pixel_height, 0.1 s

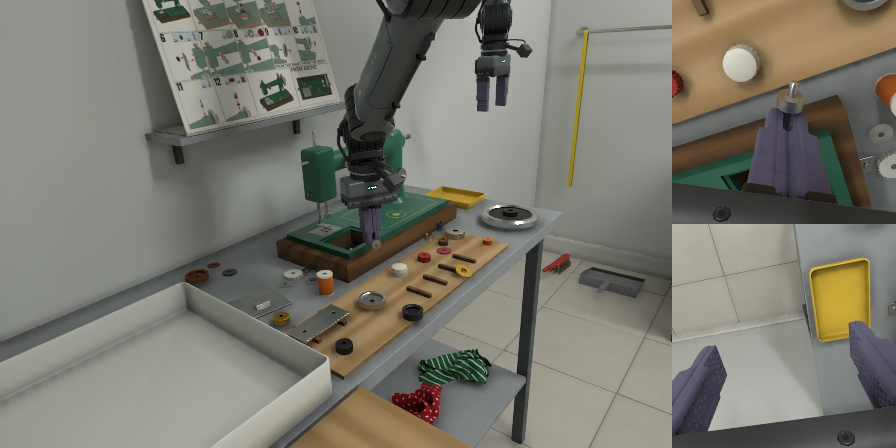R 403 194 1292, 0 100 0, -68 0 -73, 94. L 42 362 841, 2 100 2, -96 2 -28, 5. Base. Camera 449, -3 36 93, 100 7 0

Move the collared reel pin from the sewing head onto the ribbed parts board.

R491103255500500500500 L378248077500484501499 B500500500
